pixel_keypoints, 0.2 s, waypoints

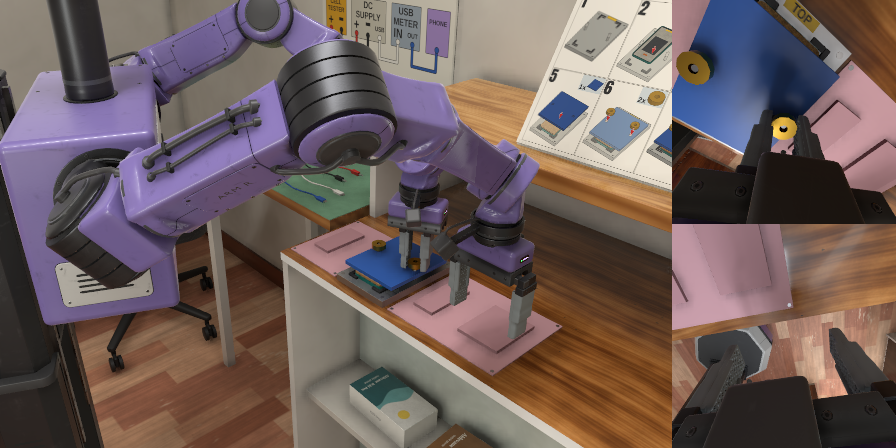R 215 123 920, 1 88 47, 64 35 -68, 94. L 144 66 1164, 1 88 47, 92 17 -35, 25. Base. Camera 654, -2 -89 -46

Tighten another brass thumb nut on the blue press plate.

R657517501 L580464502581557501574550500 B500500500
